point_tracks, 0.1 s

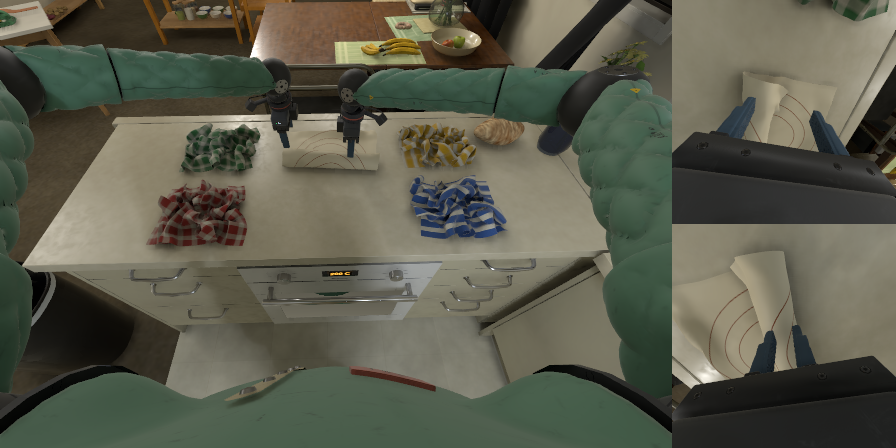R 48 -240 891, 0 56 83, -9 82 -56, 24. L -159 -296 902, 1 41 91, 5 -91 41, 77. Base. Head 0 55. Camera 1582, 0 -57 -82
0: (351.8, 116.6, 0.792)
1: (350.3, 144.8, 0.903)
2: (349.5, 153.8, 0.878)
10: (279.7, 103.7, 0.793)
11: (288.6, 121.8, 0.922)
12: (285.0, 144.7, 0.883)
base: (0.000, 0.000, 0.000)
head: (-0.002, 0.959)

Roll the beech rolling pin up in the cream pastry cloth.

0: (353.8, 116.0, 0.788)
1: (352.1, 144.4, 0.899)
2: (351.3, 153.4, 0.874)
10: (283.3, 118.0, 0.786)
11: (292.7, 130.3, 0.916)
12: (288.8, 156.5, 0.883)
